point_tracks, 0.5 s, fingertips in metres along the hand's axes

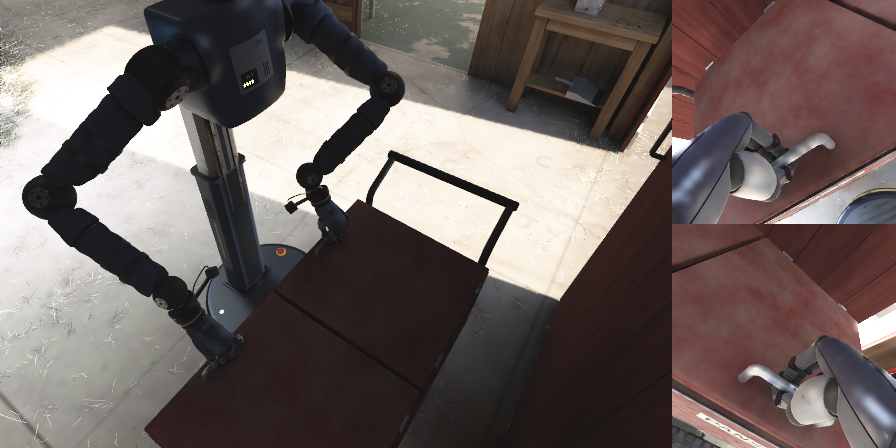R -265 313 1051, 0 67 74, 83 41 -37, 0, tips 16 43 123, 20 50 124, 7 46 123, -12 44 120, -29 55 110. L -24 49 1288, -14 59 80, -81 -53 25, 0, tips 14 -45 122, 21 -50 125, 4 -48 122, -12 -46 119, -27 -55 109. Camera 1858, 0 -67 -74
0: (216.4, 327.6, 0.962)
1: (223.3, 349.5, 1.055)
2: (229.3, 353.8, 1.047)
3 thumb: (0.016, 0.043, 0.123)
4 index: (0.020, 0.050, 0.124)
5 middle: (0.007, 0.046, 0.123)
6 ring: (-0.012, 0.044, 0.120)
7 little: (-0.029, 0.055, 0.110)
10: (332.6, 215.3, 1.193)
11: (324.2, 237.7, 1.291)
12: (329.6, 241.3, 1.286)
13 thumb: (0.014, -0.045, 0.122)
14 index: (0.021, -0.050, 0.125)
15 middle: (0.004, -0.048, 0.122)
16 ring: (-0.012, -0.046, 0.119)
17 little: (-0.027, -0.055, 0.109)

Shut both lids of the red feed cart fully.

0: (216.7, 330.6, 0.975)
1: (223.4, 351.8, 1.068)
2: (229.3, 356.2, 1.061)
3 thumb: (0.021, 0.076, 0.103)
4 index: (0.020, 0.033, 0.115)
5 middle: (0.005, 0.041, 0.119)
6 ring: (-0.012, 0.043, 0.120)
7 little: (-0.027, 0.050, 0.108)
10: (332.1, 219.0, 1.205)
11: (323.9, 240.9, 1.303)
12: (329.3, 244.5, 1.298)
13 thumb: (0.021, -0.076, 0.102)
14 index: (0.019, -0.032, 0.116)
15 middle: (0.005, -0.042, 0.119)
16 ring: (-0.012, -0.046, 0.120)
17 little: (-0.027, -0.052, 0.108)
